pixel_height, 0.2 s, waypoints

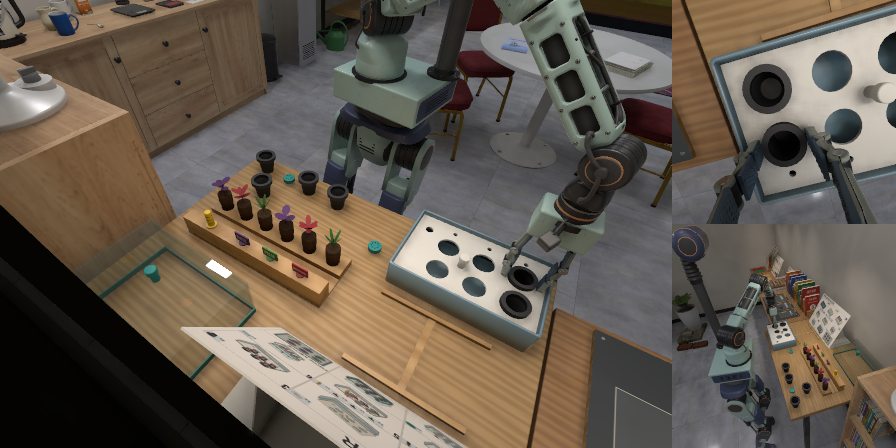R 406 559 396, 0 100 0, -84 0 54, 59. Camera 644, 2 73 69, 100 -3 0

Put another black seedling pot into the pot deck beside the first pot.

R525273085500500500509
